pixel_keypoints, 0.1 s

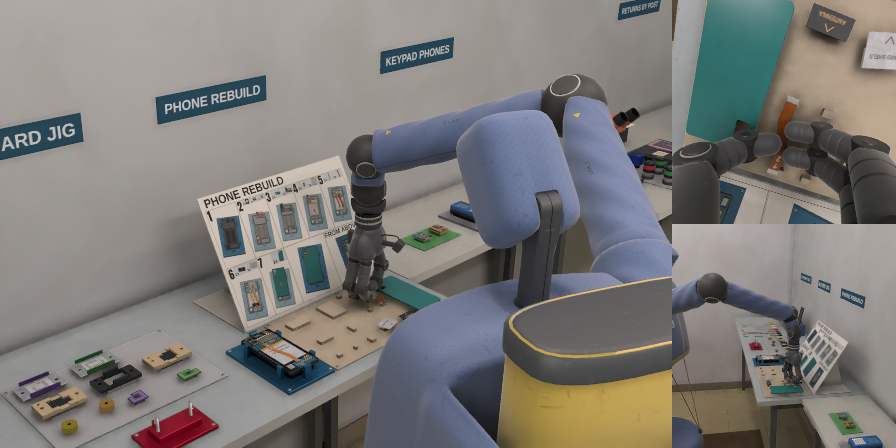R 73 162 1953, 1 91 42, -51 37 -78, 2, tips 0 -14 159, 15 10 160, -15 10 160. Base. Camera 935, 1 -92 -40

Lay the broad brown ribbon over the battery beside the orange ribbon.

R531534500532602499529606501t500502499i500499499m500499499 B500500500
